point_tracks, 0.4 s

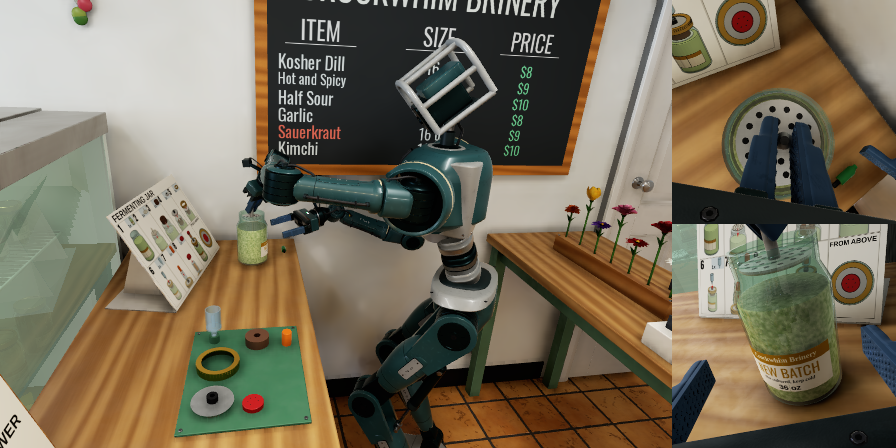R -190 13 1477, -89 26 -38, -45 -34 83, 110. L -273 -50 1412, -48 64 60, 60 -26 76, 11. Base. Camera 1454, 5 -93 -36
0: (311.2, 217.6, 1.522)
1: (285.8, 233.7, 1.423)
2: (272.5, 220.5, 1.531)
10: (264.8, 181.7, 1.340)
11: (254.0, 206.3, 1.423)
12: (246.9, 208.5, 1.400)
base: (0.000, 0.000, 0.000)

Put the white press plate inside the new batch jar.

10: (265.2, 189.1, 1.348)
11: (253.2, 213.5, 1.428)
12: (248.6, 215.0, 1.413)
